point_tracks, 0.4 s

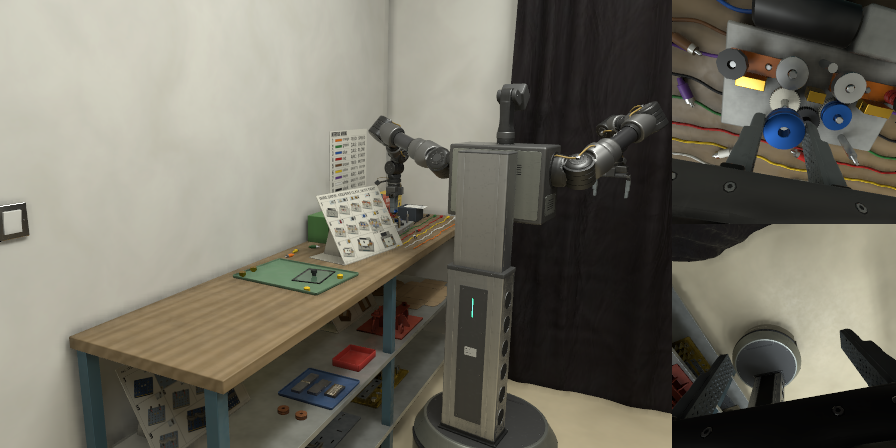R 1152 -126 2329, 0 98 20, 80 12 -59, 110. L 288 -73 2760, 1 98 21, 42 -19 89, 39. Base. Camera 612, 0 -98 -20
0: (612.3, 164.3, 2.304)
1: (592.8, 191.6, 2.367)
2: (626.6, 194.3, 2.291)
10: (393.1, 184.5, 2.736)
11: (394.8, 207.4, 2.787)
12: (390.9, 209.4, 2.734)
base: (0.000, 0.000, 0.000)

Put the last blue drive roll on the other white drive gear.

0: (612.3, 164.4, 2.304)
1: (592.8, 191.6, 2.367)
2: (626.6, 194.4, 2.290)
10: (393.0, 191.0, 2.744)
11: (394.2, 214.0, 2.791)
12: (391.0, 215.7, 2.747)
